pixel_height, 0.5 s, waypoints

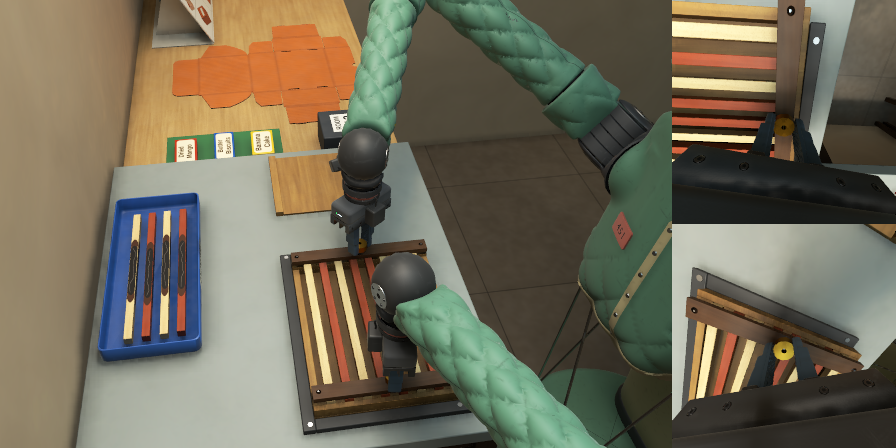R 48 904 958, 0 100 0, 71 0 70, 25. L 95 904 657, 0 100 0, -3 0 -100, 25. Camera 966, 0 67 75, 100 0 0

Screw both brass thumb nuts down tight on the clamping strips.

R359243061500570500490 L393375061500569500490
